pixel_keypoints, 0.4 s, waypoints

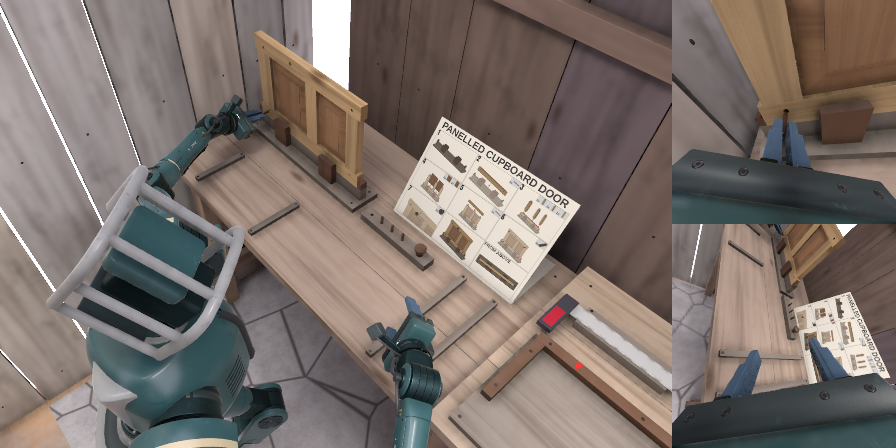R 130 187 1092, -3 -36 93, 46 -83 -31, 67. L -242 -344 1729, 60 -32 73, 57 82 -11, 7. Base. Camera 1170, 1 -66 -75

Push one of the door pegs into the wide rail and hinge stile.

R573690500 L397345502426337502424331501 B500500500
